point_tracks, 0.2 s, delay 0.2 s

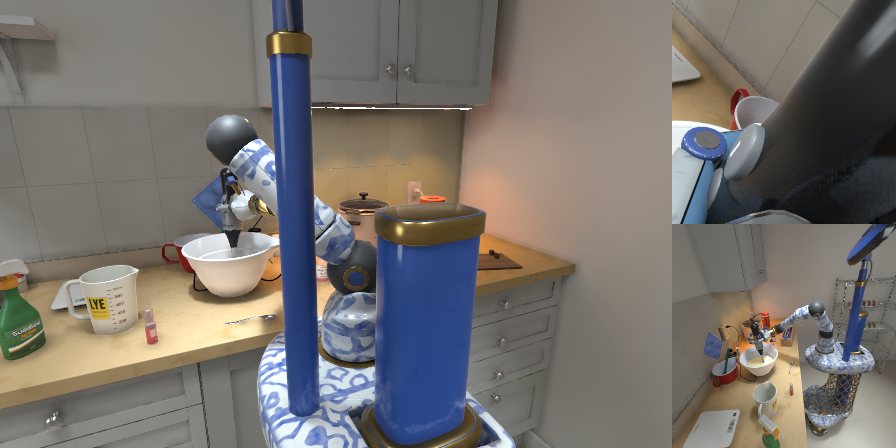R -356 -55 1139, -83 1 56, 55 -22 81, 4, tips 0 -3 142, 12 12 142, -6 7 137. Base. Camera 497, -1 -97 -25
0: (247.5, 204.1, 1.072)
1: (217.7, 206.1, 1.129)
2: (223.8, 204.7, 1.149)
3: (0.000, -0.003, 0.142)
4: (0.012, 0.012, 0.142)
5: (-0.006, 0.007, 0.137)
base: (0.000, 0.000, 0.000)

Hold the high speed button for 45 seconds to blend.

0: (246.3, 203.0, 1.076)
1: (217.4, 205.3, 1.136)
2: (222.5, 204.2, 1.152)
3: (0.000, 0.009, 0.136)
4: (0.008, 0.004, 0.139)
5: (0.002, -0.003, 0.130)
